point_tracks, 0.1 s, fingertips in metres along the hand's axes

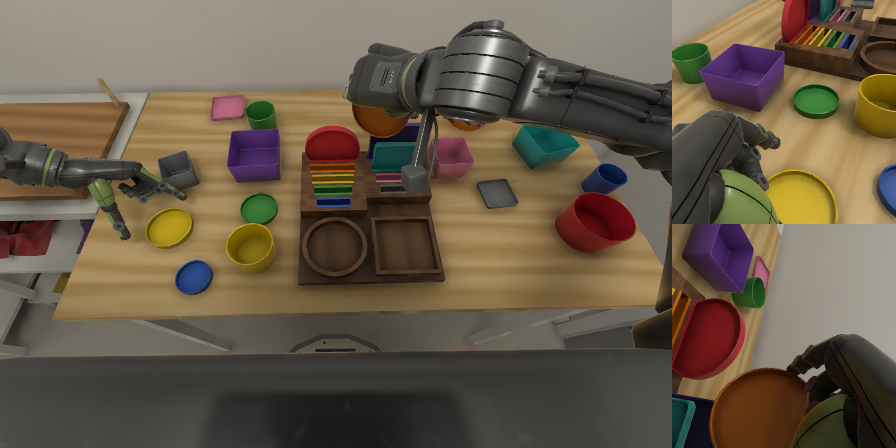R 72 -192 466, 24 -21 95, -92 -35 16, 63, tips 15 -6 124, 15 99 125, 6 45 63, -10 43 56, -22 42 51. L -331 -20 528, 40 74 54, -71 63 -33, 69, tips 15 10 124, 15 -104 124, 6 -44 75, -10 -40 66, -22 -39 60. Base. Head -1 61. Camera 507, 0 -49 -87
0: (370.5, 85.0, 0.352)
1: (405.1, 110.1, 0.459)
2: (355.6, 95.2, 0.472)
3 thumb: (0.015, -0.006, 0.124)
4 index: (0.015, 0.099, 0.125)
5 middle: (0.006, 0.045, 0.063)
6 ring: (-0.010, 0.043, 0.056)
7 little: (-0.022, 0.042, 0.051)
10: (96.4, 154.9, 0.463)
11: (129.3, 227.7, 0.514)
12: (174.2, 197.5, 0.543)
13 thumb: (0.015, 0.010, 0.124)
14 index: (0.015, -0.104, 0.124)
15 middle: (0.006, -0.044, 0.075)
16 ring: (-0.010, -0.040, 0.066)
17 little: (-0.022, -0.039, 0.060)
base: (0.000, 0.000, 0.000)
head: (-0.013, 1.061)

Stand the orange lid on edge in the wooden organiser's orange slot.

0: (346.6, 126.7, 0.373)
1: (373.8, 124.3, 0.481)
2: (333.1, 118.4, 0.486)
3 thumb: (0.015, 0.008, 0.126)
4 index: (0.015, 0.085, 0.127)
6 ring: (-0.010, 0.042, 0.056)
7 little: (-0.021, 0.041, 0.051)
10: (97.5, 155.0, 0.463)
11: (129.7, 227.9, 0.514)
12: (174.9, 197.8, 0.544)
13 thumb: (0.015, 0.011, 0.124)
16 ring: (-0.011, -0.040, 0.066)
17 little: (-0.021, -0.039, 0.060)
head: (-0.011, 1.060)
